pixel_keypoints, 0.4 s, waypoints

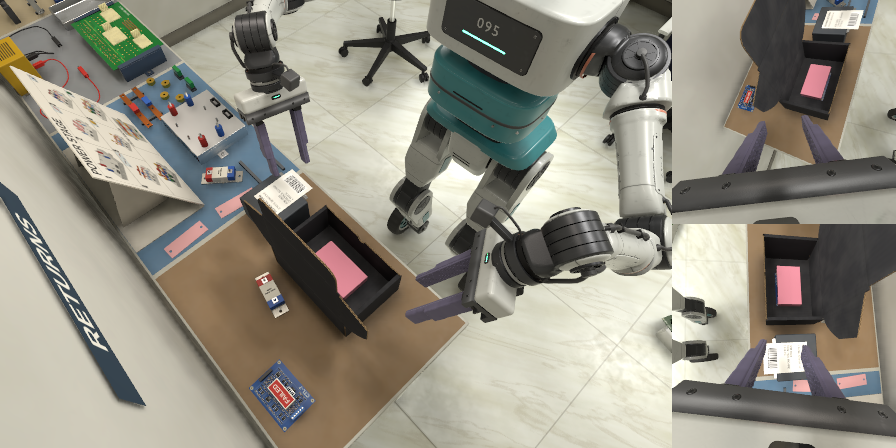R -97 -127 881, 15 76 63, -85 43 -30, 60. L 137 118 685, -55 38 74, 34 -71 62, 61. Base. Camera 888, -4 -49 -87

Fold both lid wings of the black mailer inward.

R393351448429424449393449439 L601633459570619480542674494 B500500500
